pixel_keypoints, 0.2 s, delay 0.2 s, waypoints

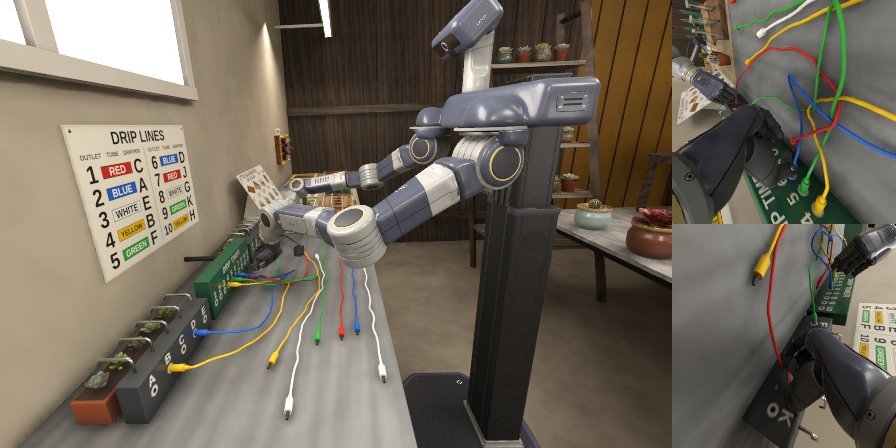R -274 54 1286, -63 69 36, -1 46 -89, 0, tips 18 35 106, 20 53 109, 7 45 62, -10 42 56, -22 42 51. L -238 137 961, -63 75 23, -30 4 -95, 9, tips 18 -30 106, 18 -64 108, 6 -43 74, -10 -40 66, -22 -39 60. Base. Camera 458, -4 -95 -30

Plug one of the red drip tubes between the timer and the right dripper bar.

R448488501433515504431521496t500511495i501487492m500499501r500500500l500500500 L445530469421573487430569493t500500500i500500500m500500500r500500500l500500501
